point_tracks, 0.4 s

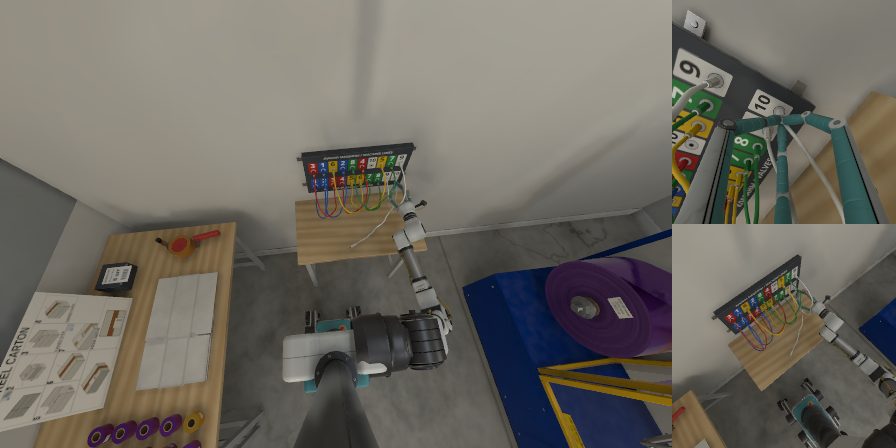R 313 -199 1183, -13 -80 59, 4 59 81, 4, tips 0 -11 200, 7 0 195, -6 0 195. Base. Camera 1136, 0 -45 -89
0: (402.8, 201.7, 1.113)
1: (396.1, 182.7, 1.174)
2: (395.3, 186.0, 1.193)
3: (0.000, -0.011, 0.200)
4: (0.007, 0.000, 0.195)
5: (-0.006, 0.000, 0.195)
base: (0.000, 0.000, 0.000)

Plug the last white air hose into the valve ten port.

0: (402.5, 199.8, 1.116)
1: (395.8, 181.0, 1.177)
2: (395.0, 184.4, 1.196)
3: (0.000, 0.000, 0.197)
4: (-0.011, -0.006, 0.188)
5: (0.011, -0.006, 0.188)
